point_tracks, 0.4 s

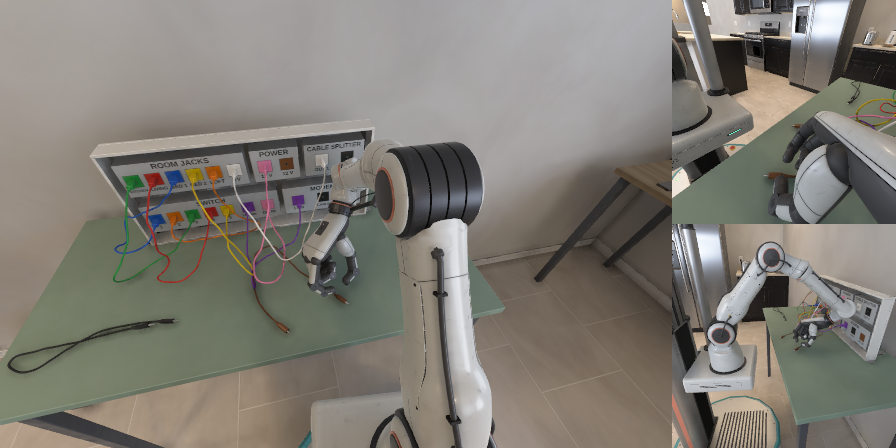R 10 168 722, 29 91 29, -82 39 -41, 12, tips 24 43 155, 25 90 157, 9 62 105, -14 57 94, -30 55 84. Base. Camera 660, 0 -72 -70
0: (324.8, 246.8, 0.687)
1: (343.6, 284.8, 0.729)
2: (333.6, 290.8, 0.716)
3: (0.024, 0.043, 0.155)
4: (0.025, 0.090, 0.157)
5: (0.009, 0.062, 0.105)
6: (-0.014, 0.057, 0.094)
7: (-0.030, 0.055, 0.084)
base: (0.000, 0.000, 0.000)

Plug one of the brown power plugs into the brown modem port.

0: (325.0, 259.4, 0.706)
1: (343.6, 295.3, 0.749)
2: (333.9, 301.6, 0.735)
7: (-0.030, 0.056, 0.084)
